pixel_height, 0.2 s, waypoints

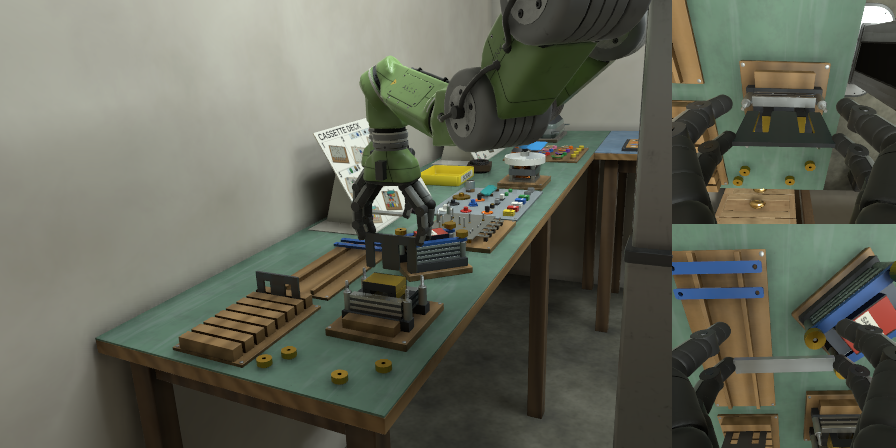R 86 336 1242, 0 100 0, 87 0 -49, 91, tips 18 -54 146, 18 53 146, -18 54 147, -18 -54 147. L 80 313 991, -1 100 -1, 87 0 -50, 90, tips 18 53 146, 18 -53 147, -18 -53 146, -18 54 146. Base. Camera 464, -2 28 96, 100 7 0

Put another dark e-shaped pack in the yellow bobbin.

R386207129500500500501t500500500i500500500m500492500r500509500 L394238140501500499501t500500500i500500500m500511500r500489501 B500500500
